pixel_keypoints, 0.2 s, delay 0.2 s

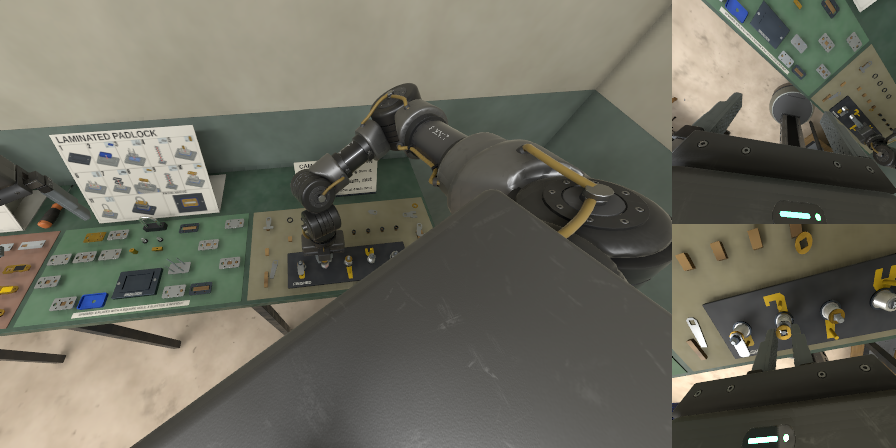R -35 103 741, 0 54 84, 99 -9 6, 20. L -477 10 394, 0 53 84, 81 -49 31, 110. Head -36 58. Camera 745, 0 -53 -85

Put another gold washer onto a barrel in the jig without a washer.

R486521507482551506492549505 L120430500250479500155539500 E500500
